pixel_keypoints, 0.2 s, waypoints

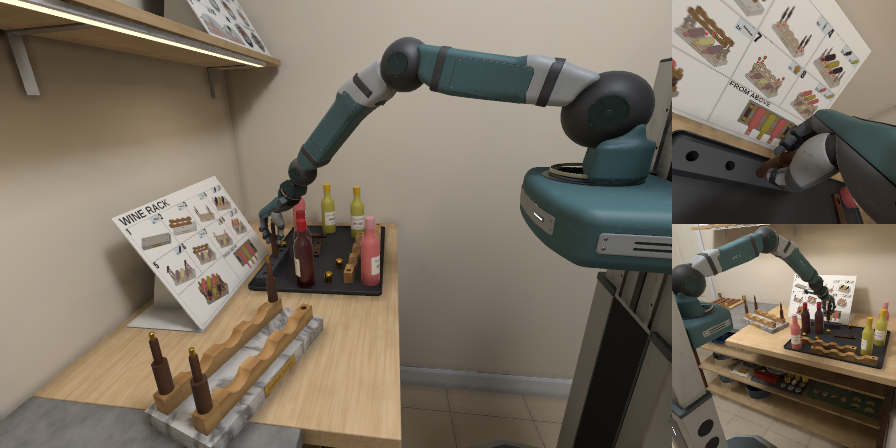R -182 46 990, 4 94 34, -85 -14 50, 18, tips 15 31 125, 22 64 126, 4 64 126. Base. Camera 462, -4 -94 -34

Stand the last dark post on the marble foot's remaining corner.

R433463500441522504435521496t500505498i499498499m500500499 B500500500
